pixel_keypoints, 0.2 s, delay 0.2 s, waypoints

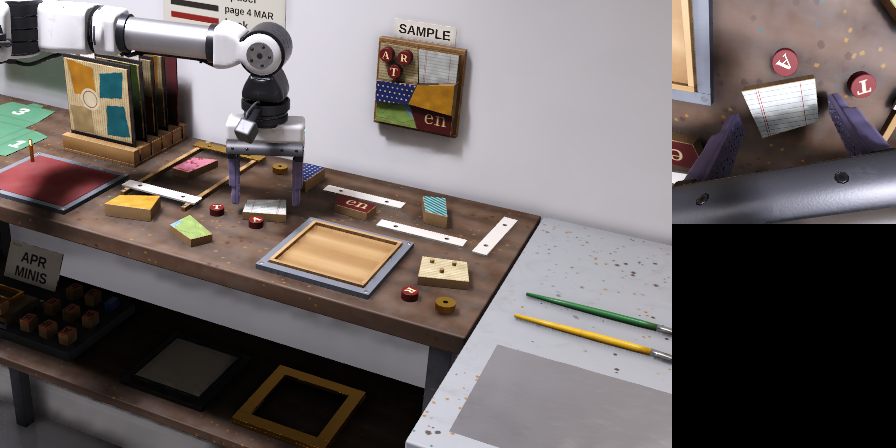R -105 -43 1339, -3 90 44, -100 -4 1, 79. Camera 592, 5 -89 -44

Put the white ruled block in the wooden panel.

R429353504449467504409464504
